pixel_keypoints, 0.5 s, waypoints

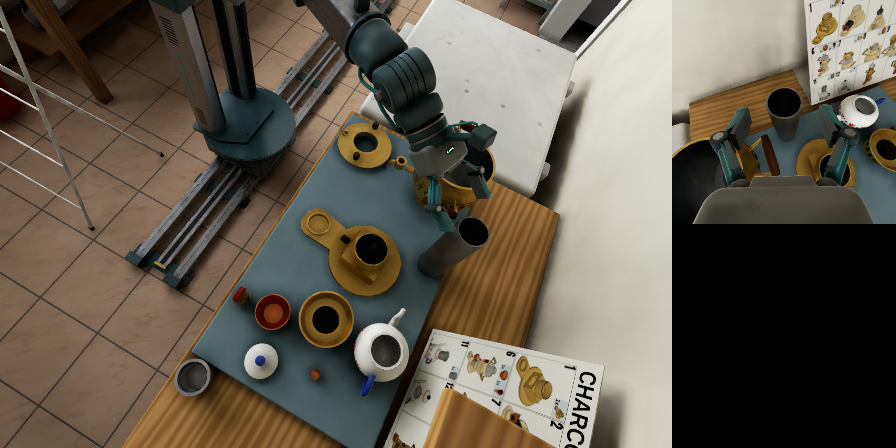R 213 -21 555, 51 81 29, -74 58 -33, 84. Camera 718, 11 -39 -91

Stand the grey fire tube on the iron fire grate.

R603435570648496564613549567
